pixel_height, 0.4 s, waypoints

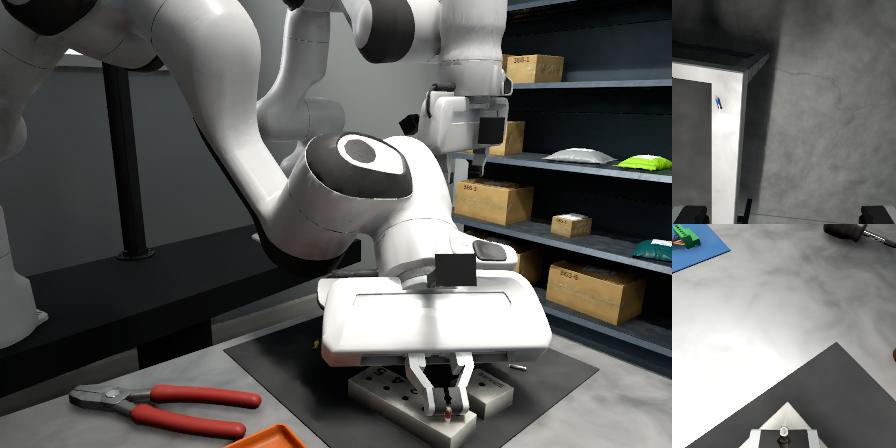R 90 238 338, 4 60 -80, -100 0 -5, 4. L 188 104 696, 0 100 0, 68 0 74, 80. Camera 270, 0 26 97, 100 0 0

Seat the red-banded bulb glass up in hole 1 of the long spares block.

R444397032500500500510
